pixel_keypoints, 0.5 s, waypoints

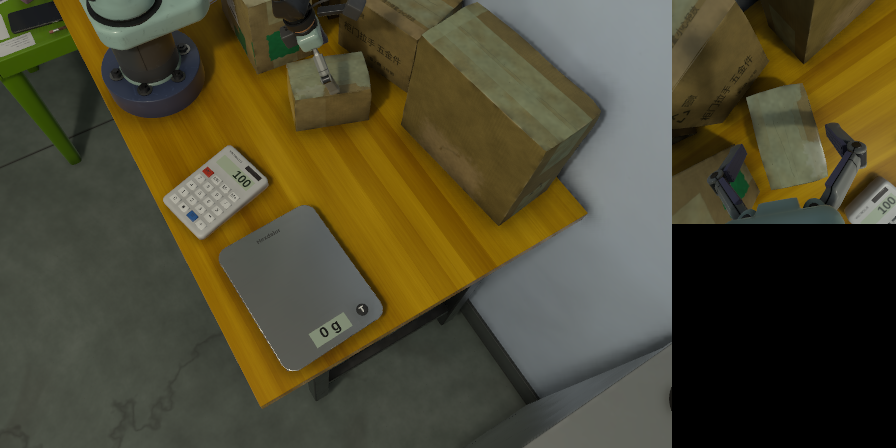R -10 -254 900, 35 34 87, 18 89 -42, 92. Camera 808, 2 -43 -90

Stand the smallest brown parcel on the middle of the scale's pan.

R466224547489253541501331542
